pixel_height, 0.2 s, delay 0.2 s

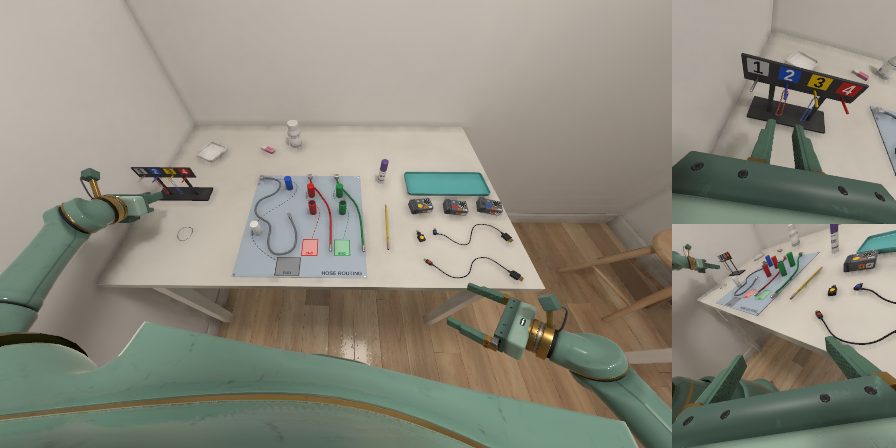R 301 543 138, -69 44 58, 70 18 70, 110. L -550 510 444, 0 58 82, 100 0 0, 25. Base. Camera 602, 0 83 56, 100 0 0

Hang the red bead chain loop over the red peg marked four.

R463303058 L156188084500500500500 B500500500
